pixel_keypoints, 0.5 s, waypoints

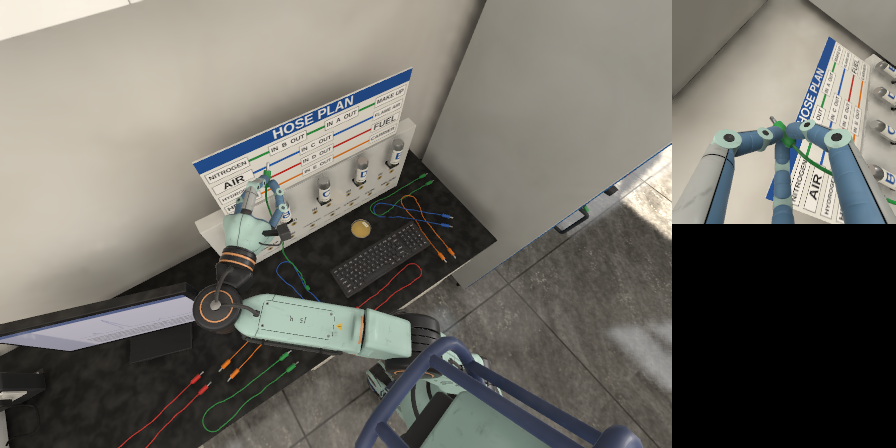R -141 -82 606, 19 -88 43, -1 43 90, 9, tips 0 -10 142, 13 4 144, -12 5 144. Base. Camera 1216, 1 -46 -89

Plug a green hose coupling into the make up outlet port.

R405510464424419454426426444t500501500i486499493m514499493 B500500500
